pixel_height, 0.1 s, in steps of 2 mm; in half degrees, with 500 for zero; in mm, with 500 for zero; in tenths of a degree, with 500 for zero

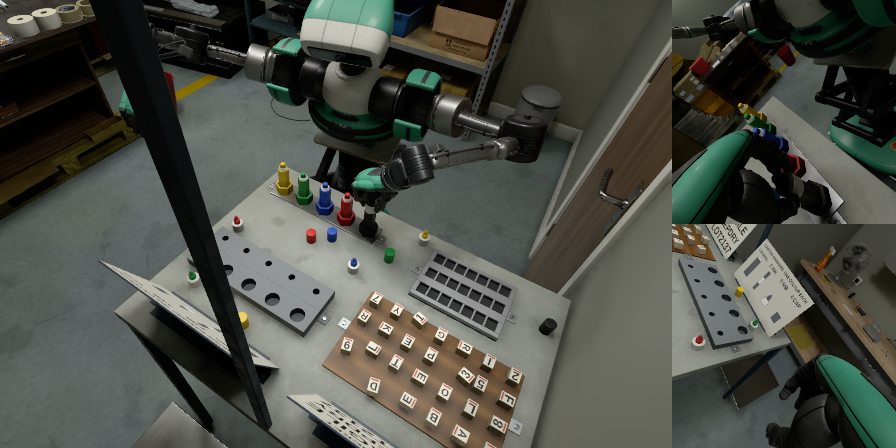R -409 577 786, 0 100 0, 0 0 -100, 17, tips 15 24 124, 15 69 125, 6 43 74, -10 40 66, -22 39 60. L 109 673 668, 0 100 0, 69 0 -73, 20, tips 15 -30 124, 23 -66 125, 6 -66 125, -10 -42 56, -22 -42 51. Base. Camera 1639, 2 75 67, 100 -3 0

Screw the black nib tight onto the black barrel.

R157135531500500500501t500500500i500500500m500500500r500500500l500500500 L371203483500557499485t503474490i498513496m500512495r500500500l500500500 B500500500
